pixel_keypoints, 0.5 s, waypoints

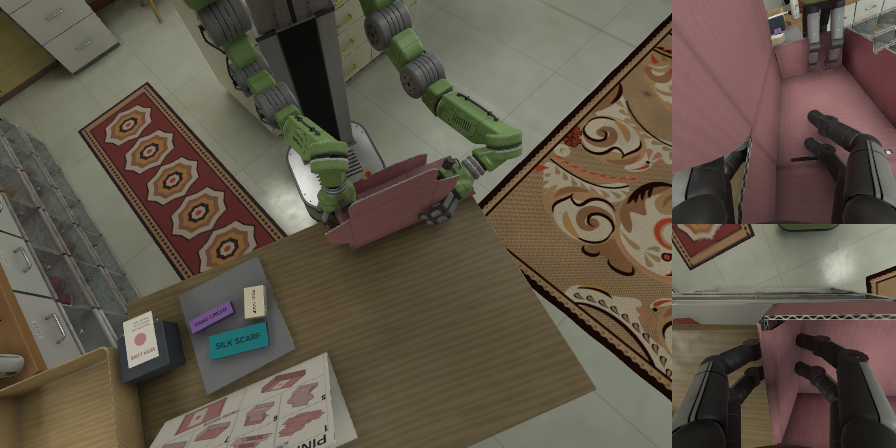R 13 -21 945, 11 46 88, 92 -38 8, 22, tips 19 -18 145, 18 20 145, -18 19 144, -18 -18 145. L 221 -41 912, -74 61 30, -33 -71 63, 52, tips 18 34 147, 18 -34 147, -18 -34 147, -18 33 146. Base. Camera 1771, -13 -37 -92

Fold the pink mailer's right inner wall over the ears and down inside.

R499454503499492503507487502t500508497i500483494m500487496r500516495 L618436523576468522587491528t500499500i500502500m500500500r500529501 B500500500
